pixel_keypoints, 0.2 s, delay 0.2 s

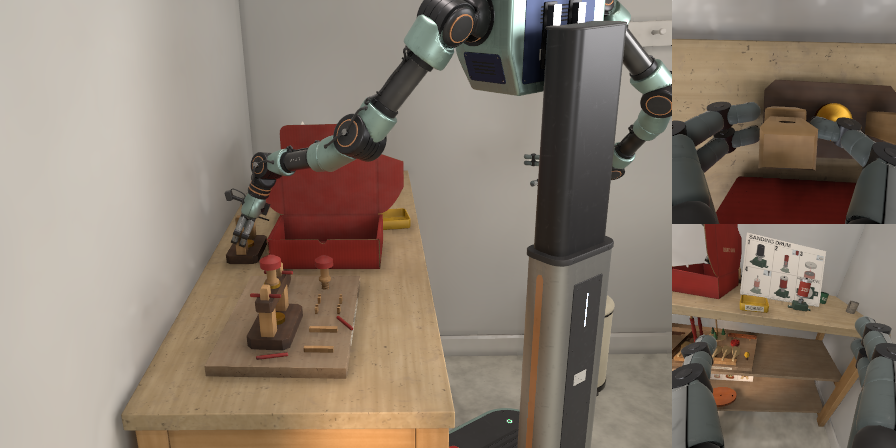R 609 -165 2056, -98 6 17, 11 -56 82, 126, tips 0 -75 146, 12 74 147, -12 74 147. L -264 48 1827, -36 86 35, 8 -35 93, 40, tips 0 30 130, 12 -27 131, -12 -27 131. Base. Camera 727, -5 -94 -35

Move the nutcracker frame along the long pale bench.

L418468500407519497402529503t500495500i500507500m500507500 B500500500
